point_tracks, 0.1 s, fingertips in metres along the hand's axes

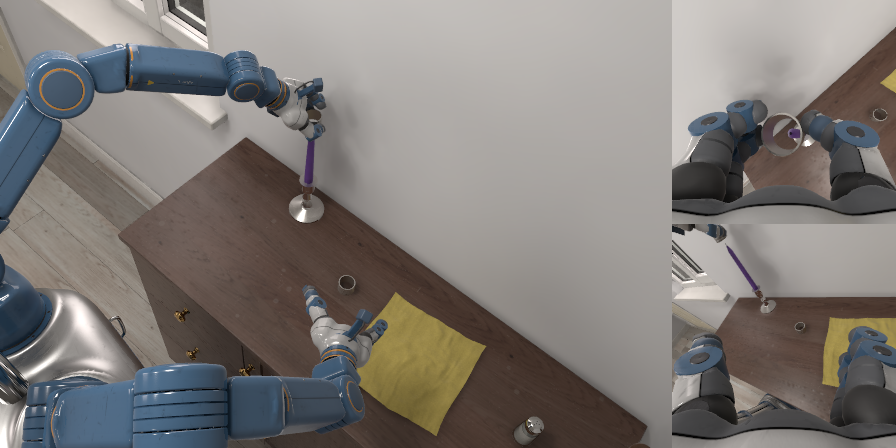R 14 161 1100, 8 -48 88, 83 51 21, 115, tips 0 -72 116, 15 70 117, -15 70 117. L -45 -226 1302, 57 20 79, 19 91 -36, 32, tips 0 28 115, 15 -24 116, -15 -29 117. Camera 1286, 8 -56 -82
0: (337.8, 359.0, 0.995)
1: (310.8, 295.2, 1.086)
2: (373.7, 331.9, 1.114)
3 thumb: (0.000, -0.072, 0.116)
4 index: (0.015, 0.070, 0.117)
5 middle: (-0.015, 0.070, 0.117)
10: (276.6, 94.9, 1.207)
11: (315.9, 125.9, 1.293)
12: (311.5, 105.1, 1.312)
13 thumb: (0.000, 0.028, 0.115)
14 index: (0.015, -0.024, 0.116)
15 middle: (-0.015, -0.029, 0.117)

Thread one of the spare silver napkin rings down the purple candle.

0: (337.5, 358.9, 0.995)
1: (310.5, 295.1, 1.086)
2: (373.4, 331.8, 1.114)
10: (276.7, 97.0, 1.212)
11: (315.3, 124.6, 1.300)
12: (312.2, 109.8, 1.314)
13 thumb: (0.000, 0.025, 0.114)
15 middle: (-0.014, -0.024, 0.115)
